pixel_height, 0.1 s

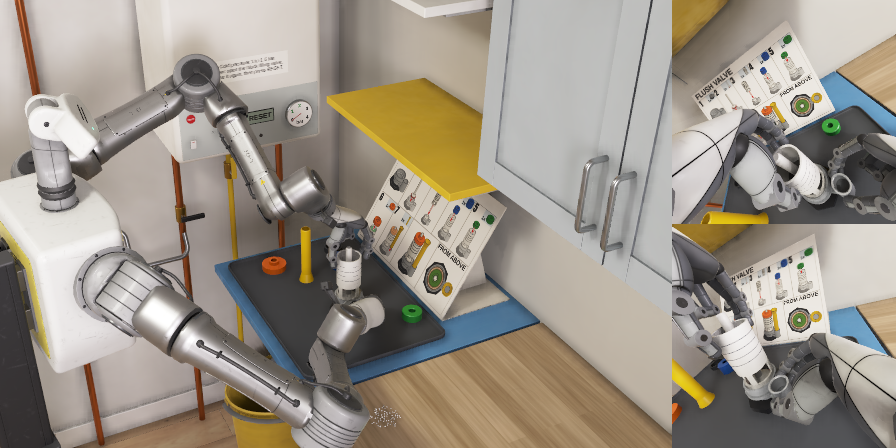R 35 1171 1594, -35 59 73, 90 0 44, 26, tips 15 28 134, 25 70 135, 6 71 135, -11 47 60. L 31 1074 1656, 1 100 -1, -80 0 -60, 66, tips 12 -10 134, 26 -92 135, 6 -92 135, -11 -43 71. Base. Camera 1224, 0 51 86, 100 0 0

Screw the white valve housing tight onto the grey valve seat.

R350308053500500500485t499516496i499494499m500492497r500499500 L349257150501450501501t500500500i500500500r500500499 B500500500
